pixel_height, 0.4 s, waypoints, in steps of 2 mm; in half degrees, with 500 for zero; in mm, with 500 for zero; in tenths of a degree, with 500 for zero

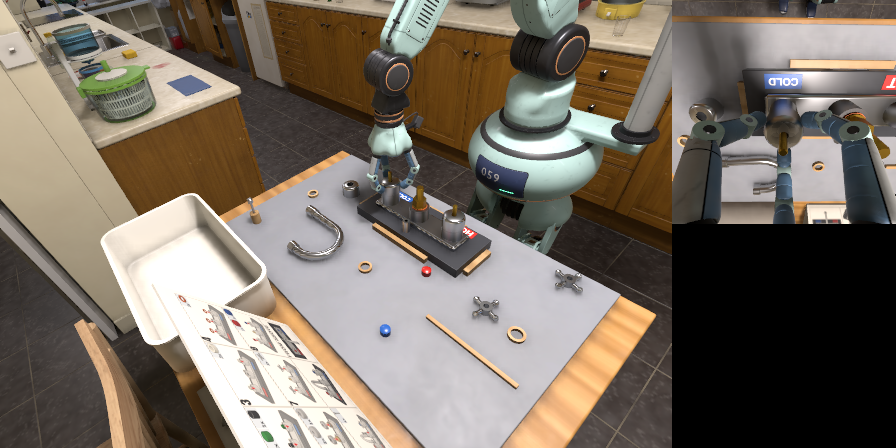R 69 504 702, 0 100 -1, 17 -1 -99, 45, tips 0 -31 146, 26 15 146, -27 16 146. Base. Camera 1472, -8 66 75, 99 12 0

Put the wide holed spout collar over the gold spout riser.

R389163508500500500512t500495500i506503500m495502500 B500500500
